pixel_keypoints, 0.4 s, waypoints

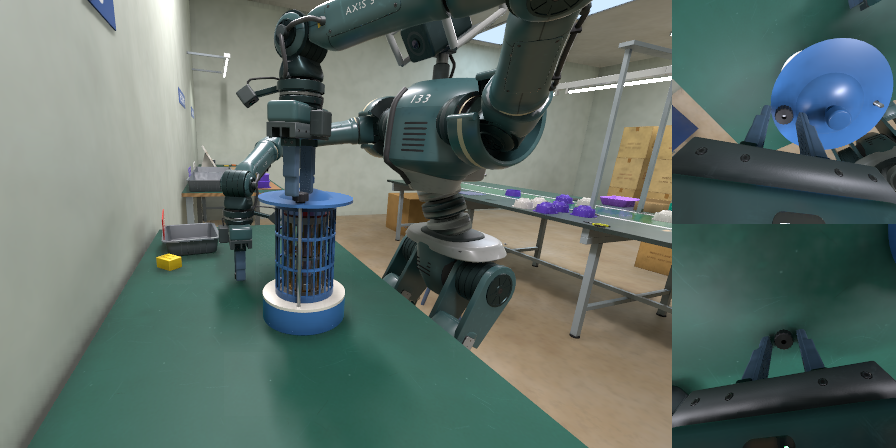R -228 113 765, -5 97 23, 35 24 -91, 36. L -57 -58 505, -4 97 23, 39 -20 90, 36. Base. Camera 320, 4 -97 -24

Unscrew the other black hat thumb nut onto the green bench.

R405450482405521484407532483 L464326502466445471460447535 B500500500
